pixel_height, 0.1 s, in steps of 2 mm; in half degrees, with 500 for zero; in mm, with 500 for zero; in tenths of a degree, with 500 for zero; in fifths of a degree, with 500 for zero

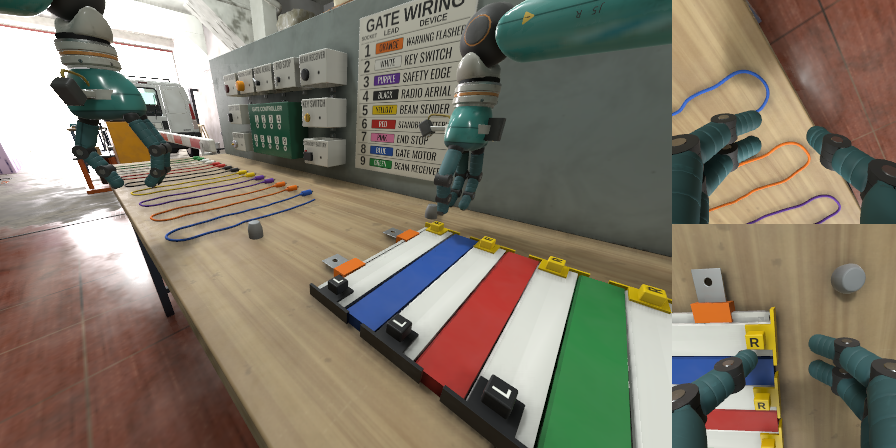R 198 133 393, -5 100 -6, 73 8 68, 41, tips 0 -30 147, 12 28 147, -12 28 147. L -326 89 386, 2 100 1, -98 2 -22, 36, tips 0 27 146, 12 -26 147, -12 -26 147. Base. Head 0 24. Camera 1054, 0 41 91, 100 0 0

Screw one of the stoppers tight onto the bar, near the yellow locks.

R465200466501487499499t500501499i500500500m500500500 L133177483500500500501t500500500i500500500m500500500 B500500500 E499500
